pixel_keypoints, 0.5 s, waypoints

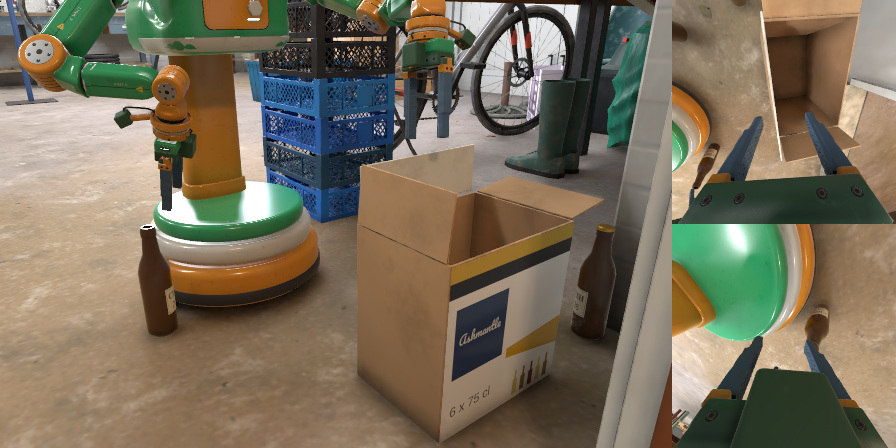R -320 -60 986, -20 75 63, -3 64 -77, 62. L 147 -152 824, 1 99 14, 57 11 -81, 62. Camera 573, -2 -94 -35

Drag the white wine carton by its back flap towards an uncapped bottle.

R314380514303461473311484469 L590247500
